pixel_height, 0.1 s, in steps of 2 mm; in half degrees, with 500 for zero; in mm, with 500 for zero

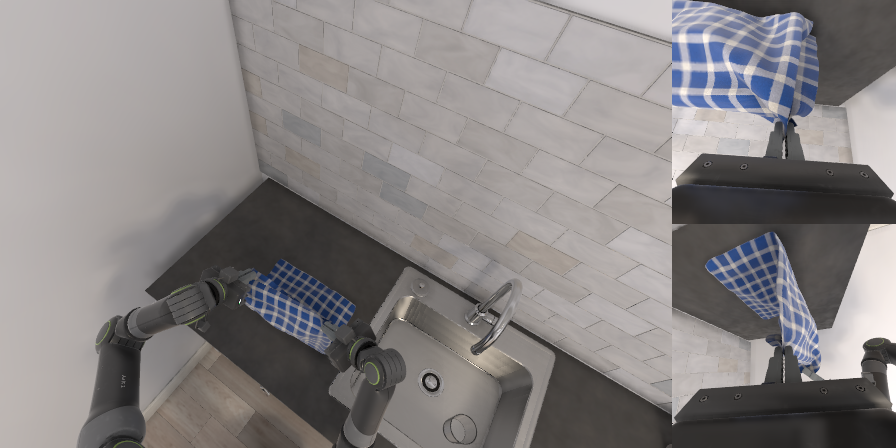R 27 860 267, -54 62 57, -72 0 -69, 2. L -181 839 398, 42 64 65, -84 0 54, 4. Camera 1267, 5 83 56, 100 -6 0

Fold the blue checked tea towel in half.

R321336192503489504498 L244283202502502499499
